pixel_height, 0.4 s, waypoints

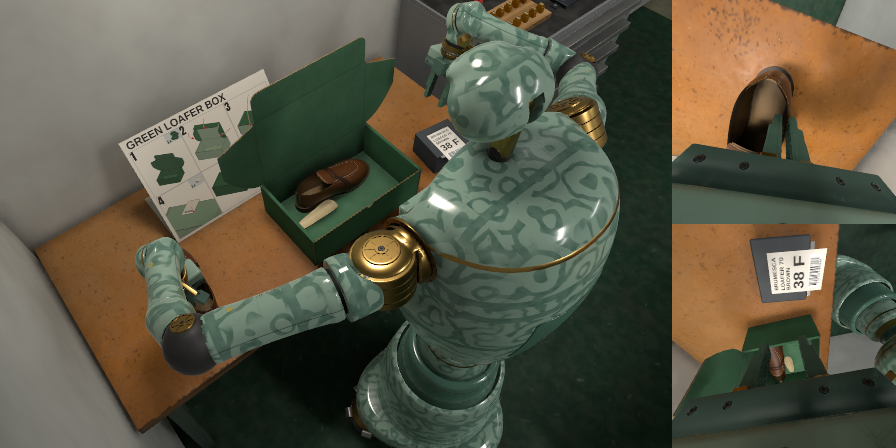R 248 948 1040, -23 95 -19, 64 0 -77, 39. L -352 1097 524, 1 100 2, -73 2 -69, 7. Base. Camera 1189, -1 83 56, 100 1 0

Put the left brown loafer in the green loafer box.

R434096241 L229262166507549497493 B500500500
